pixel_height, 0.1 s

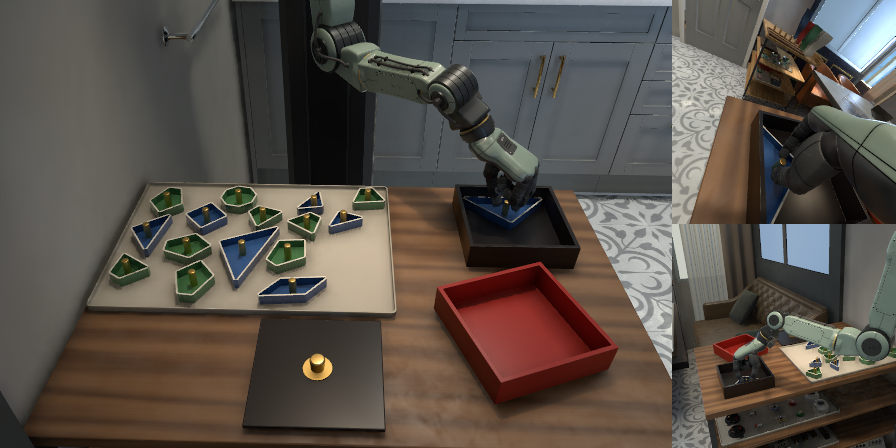R 343 665 917, 6 100 4, 86 -4 -50, 7, tips 19 38 149, 21 75 150, 8 54 77, -14 51 69. Camera 707, 0 62 79, 100 0 0

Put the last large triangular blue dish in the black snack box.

R507196053500500500501t500499500i500500500m500500506r500499507
